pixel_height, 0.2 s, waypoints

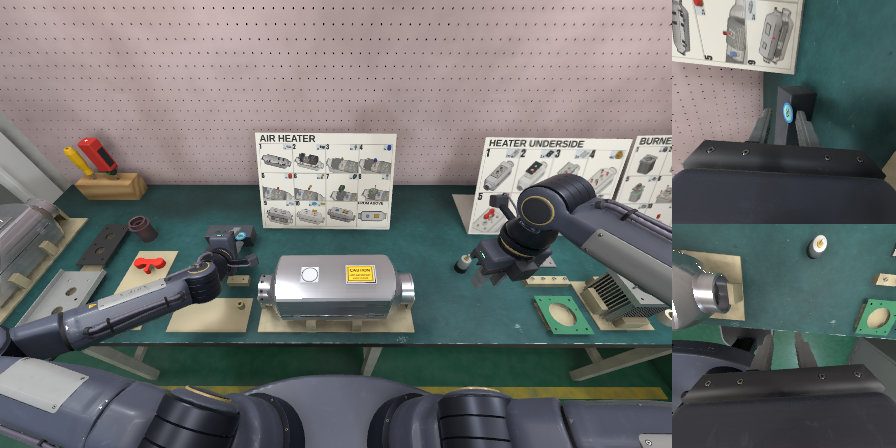R 310 485 270, 0 100 0, 99 0 17, 30. L -289 611 481, 0 44 90, 0 90 -44, 35. Base. Head 0 49. Camera 677, 0 75 66, 100 0 0

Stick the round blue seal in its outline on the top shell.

R486279192 L237236065 B500500500 E500500
